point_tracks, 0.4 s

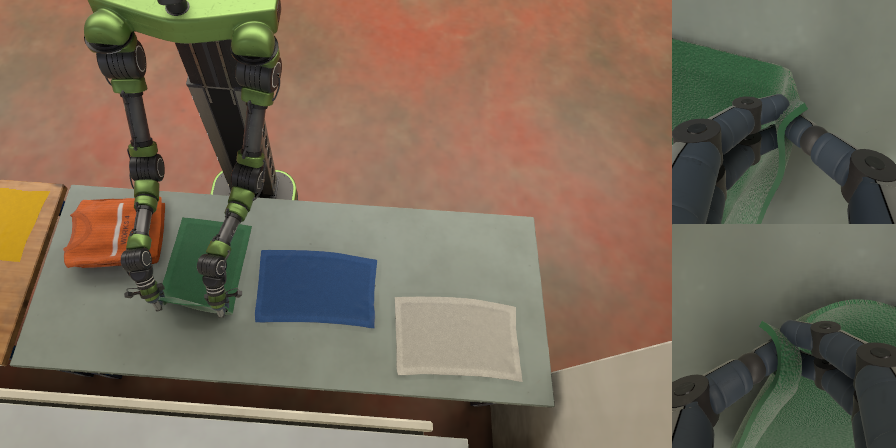R -650 285 1727, -3 48 88, -33 -83 45, 0, tips 0 -5 141, 12 6 144, -12 8 145. L -414 309 1721, -3 48 88, 8 87 -48, 0, tips 0 6 145, 12 -5 147, -12 -5 147. Base. Camera 2599, 2 -40 -91
0: (148.6, 288.6, 1.622)
1: (159.6, 302.7, 1.723)
2: (158.7, 297.8, 1.732)
3: (0.000, -0.005, 0.141)
4: (0.012, 0.006, 0.144)
5: (-0.012, 0.008, 0.145)
10: (216.2, 295.6, 1.616)
11: (222.6, 309.4, 1.716)
12: (222.8, 304.2, 1.726)
13: (0.000, 0.006, 0.145)
14: (0.012, -0.005, 0.147)
15: (-0.012, -0.005, 0.147)
base: (0.000, 0.000, 0.000)

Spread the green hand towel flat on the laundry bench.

0: (148.5, 289.2, 1.623)
1: (159.5, 303.2, 1.723)
2: (158.6, 298.4, 1.732)
3: (0.000, 0.010, 0.132)
4: (0.012, -0.007, 0.137)
5: (-0.012, -0.007, 0.137)
10: (216.4, 296.1, 1.617)
11: (222.7, 310.0, 1.717)
12: (222.9, 304.8, 1.727)
13: (0.000, -0.020, 0.129)
14: (0.012, 0.016, 0.135)
15: (-0.012, 0.016, 0.135)
